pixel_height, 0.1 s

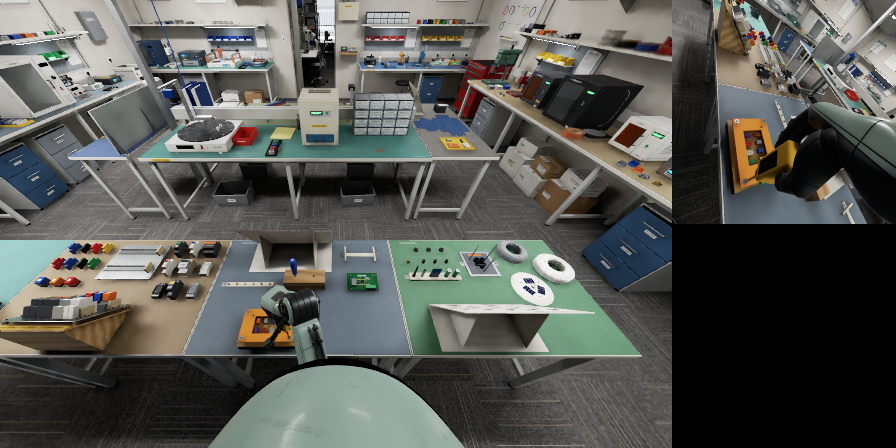R -186 736 304, 0 100 1, -74 0 67, 35, tips 9 26 148, 31 77 149, 10 83 150, -13 52 67. Base. Head 0 45. Camera 983, 0 71 71, 100 0 0

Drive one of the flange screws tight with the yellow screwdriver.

R279317243500499500485t523530493i498492498m498485495r500500500 B500500500 E500500
